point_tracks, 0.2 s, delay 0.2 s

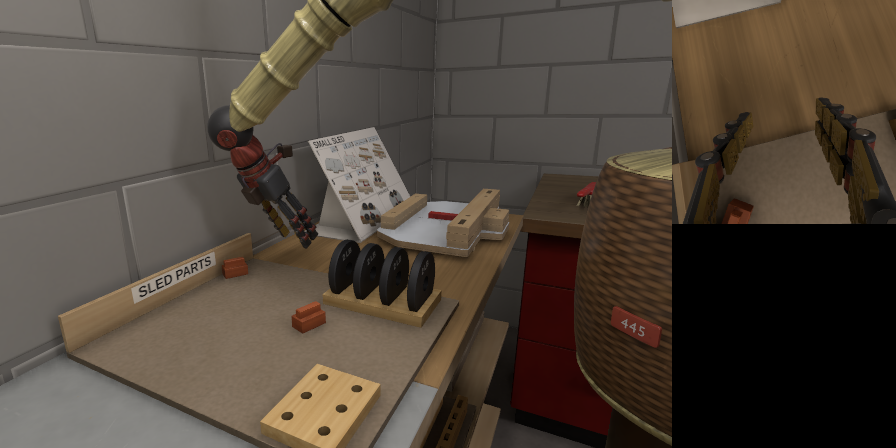R -92 18 966, 37 70 61, 75 17 -64, 70. Base. Camera 390, -3 -96 -29
0: (269.1, 191.1, 0.892)
1: (280.5, 227.6, 0.995)
2: (308.1, 235.0, 0.937)
base: (0.000, 0.000, 0.000)

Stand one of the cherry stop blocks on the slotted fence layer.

0: (255.8, 198.7, 0.850)
1: (252.8, 236.1, 0.950)
2: (291.5, 238.3, 0.928)
